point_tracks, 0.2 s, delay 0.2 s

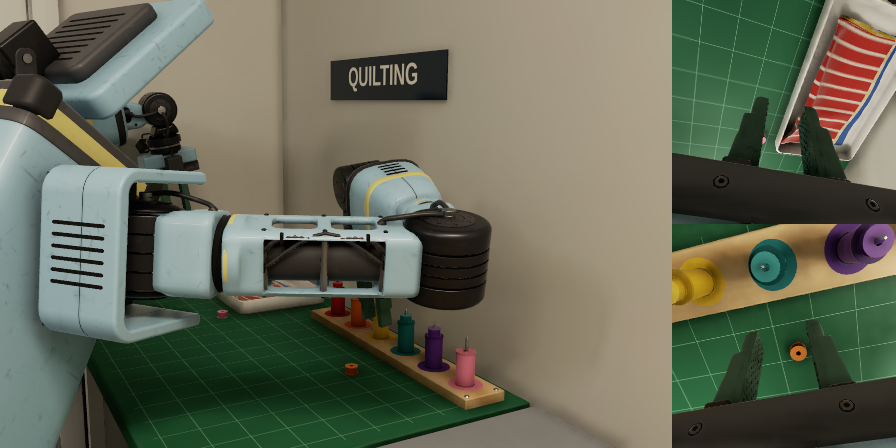R 64 143 1122, 12 96 23, 48 15 -86, 38. L -331 -33 1489, 14 95 26, 83 -26 49, 28. Base. Camera 418, 0 -99 -17
0: (366.9, 240.6, 1.094)
1: (365.9, 308.9, 1.147)
2: (385.2, 318.3, 1.097)
10: (165.2, 151.1, 1.458)
11: (187.5, 204.4, 1.501)
12: (166.1, 210.1, 1.478)
base: (0.000, 0.000, 0.000)

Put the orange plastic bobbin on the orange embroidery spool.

0: (343.2, 266.0, 1.075)
1: (343.0, 334.3, 1.127)
2: (361.7, 345.1, 1.077)
10: (165.3, 151.1, 1.458)
11: (187.6, 204.4, 1.501)
12: (166.2, 210.1, 1.478)
